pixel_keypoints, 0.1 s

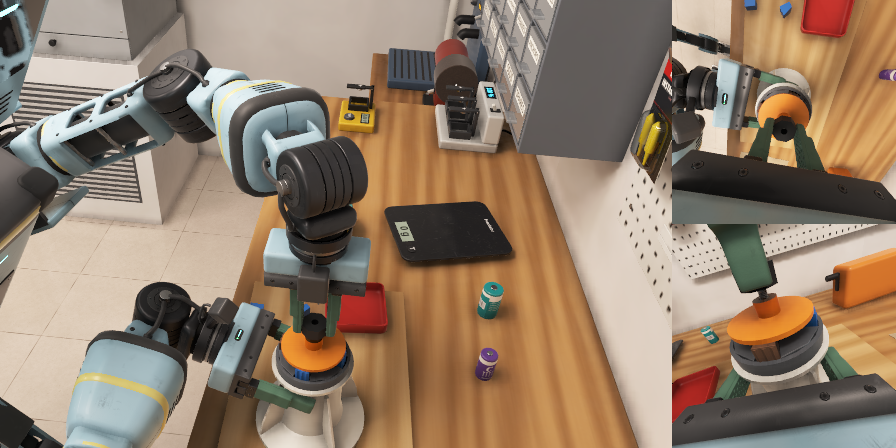R -31 196 772, 93 36 4, -20 60 -78, 79. L -25 118 711, -5 79 61, 99 11 -5, 29. Base. Camera 729, 5 -79 -61

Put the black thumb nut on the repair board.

R389675500483684496468767505 L483525495487641497470638495 B500500500
